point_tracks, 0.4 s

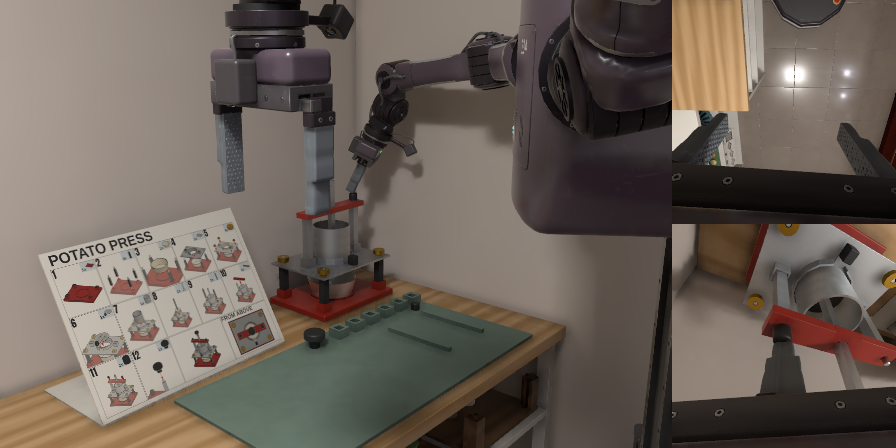R 38 -89 1680, -41 85 32, -23 25 -94, 0. L -56 -31 626, 1 97 26, 68 18 -71, 110. Base. Camera 615, -1 -97 -26
0: (372.7, 140.9, 1.641)
1: (351.8, 184.8, 1.689)
2: (350.1, 186.5, 1.670)
10: (266.9, 48.7, 0.595)
11: (320.6, 199.7, 0.581)
12: (229.1, 177.8, 0.672)
base: (0.000, 0.000, 0.000)

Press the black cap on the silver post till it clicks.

0: (372.9, 146.6, 1.642)
1: (352.2, 190.5, 1.690)
2: (350.5, 192.2, 1.671)
10: (267.1, 49.1, 0.593)
11: (321.1, 200.6, 0.579)
12: (229.3, 178.5, 0.671)
